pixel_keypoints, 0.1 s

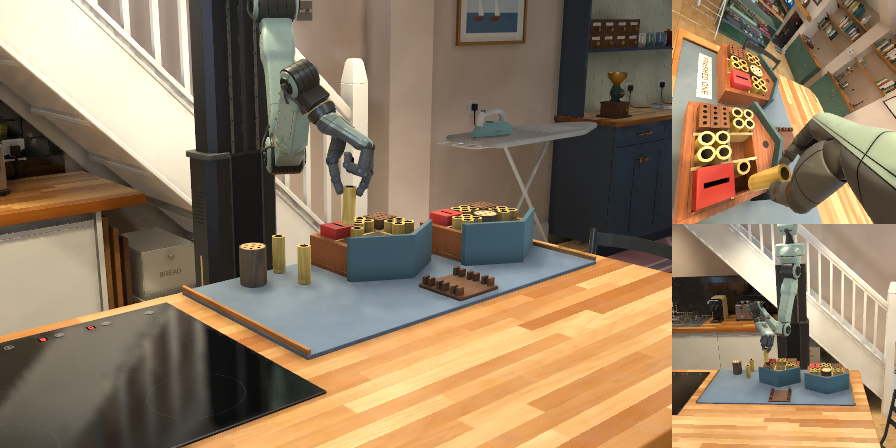R 32 -80 1753, -6 99 9, 99 7 -10, 12, tips 20 33 148, 21 77 150, 8 53 80, -13 50 71. Base. Camera 1494, 0 -97 -25

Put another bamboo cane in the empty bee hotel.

R517367501508448502518448502t500505499i500495499m500500500r500499501 B500500500
